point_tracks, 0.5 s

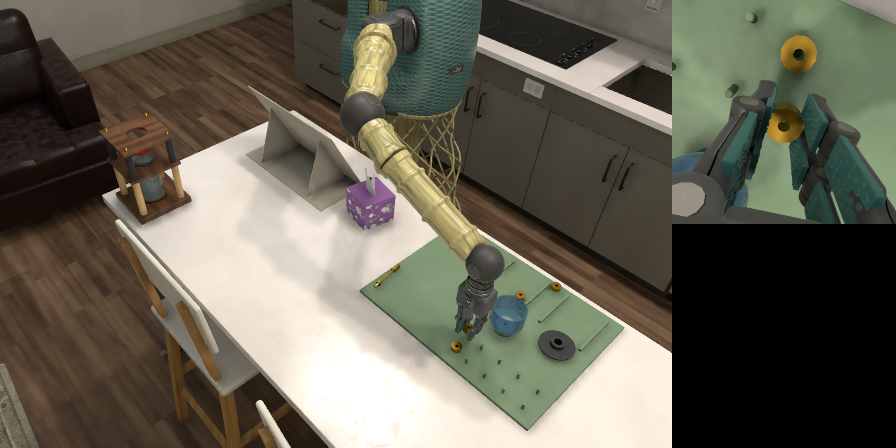R 338 260 1481, 0 74 67, -71 -48 52, 23. Base. Camera 1250, 1 -74 -67
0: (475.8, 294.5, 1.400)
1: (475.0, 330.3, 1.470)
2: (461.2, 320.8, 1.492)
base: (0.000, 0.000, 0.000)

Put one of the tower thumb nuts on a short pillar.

0: (467.9, 249.9, 1.329)
1: (464.4, 286.0, 1.408)
2: (456.2, 283.7, 1.413)
base: (0.000, 0.000, 0.001)
